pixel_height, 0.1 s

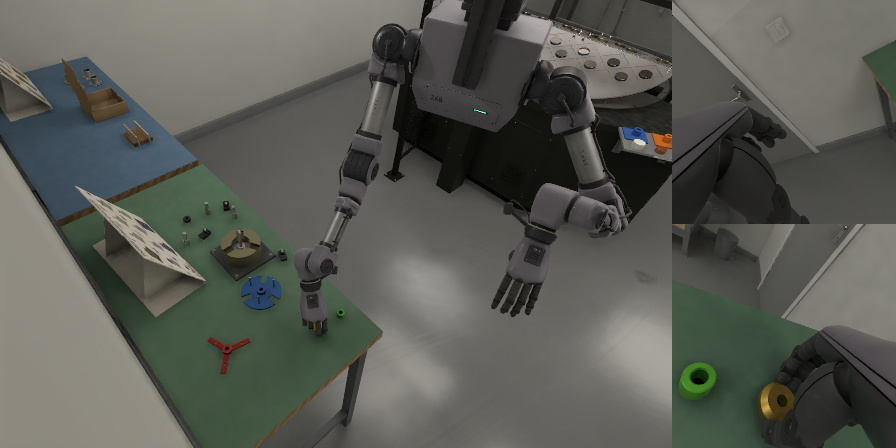R 8 1178 678, 1 100 -1, 22 -1 -98, 38, tips 15 19 124, 23 72 125, 5 72 125, -11 40 63, -27 38 57. L 436 784 560, 0 100 0, 46 0 89, 96, tips 15 12 123, 26 -105 124, 5 -106 125, -16 -106 122, -40 -102 103. Base. Camera 1193, 4 72 69, 100 -5 0

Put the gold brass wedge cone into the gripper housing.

R317320033500500500485t501515497i499492498m500492498r500500498l500500498 L504287410 B500500500
